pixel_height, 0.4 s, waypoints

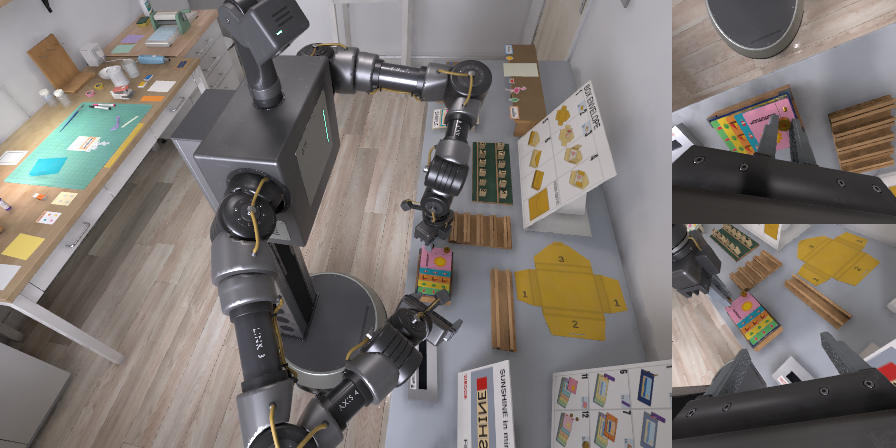R 140 850 381, 48 71 52, 73 1 -68, 98. L 168 927 619, 0 100 0, 72 0 69, 16. Base. Camera 1018, -9 79 61, 99 12 0

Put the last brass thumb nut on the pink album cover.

R436309168 L427243086501500500494 B500500500
